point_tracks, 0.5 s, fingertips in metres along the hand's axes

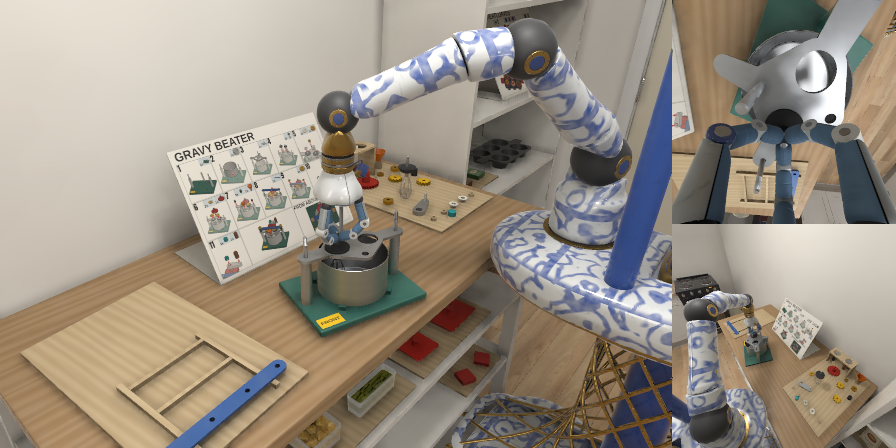R 3 31 1005, 0 88 47, 46 42 -78, 4, tips 0 -9 132, 8 5 132, -9 5 132. Base. Camera 1526, 0 -88 -47
0: (336.7, 182.1, 0.948)
1: (333.5, 236.0, 1.014)
2: (339.2, 241.5, 0.995)
3 thumb: (0.000, -0.009, 0.132)
4 index: (0.008, 0.005, 0.132)
5 middle: (-0.009, 0.005, 0.132)
base: (0.000, 0.000, 0.000)

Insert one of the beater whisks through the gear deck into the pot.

0: (336.7, 160.4, 0.929)
1: (331.1, 214.7, 1.003)
2: (341.6, 224.1, 0.969)
3 thumb: (0.000, -0.020, 0.132)
4 index: (0.017, 0.010, 0.132)
5 middle: (-0.016, 0.009, 0.132)
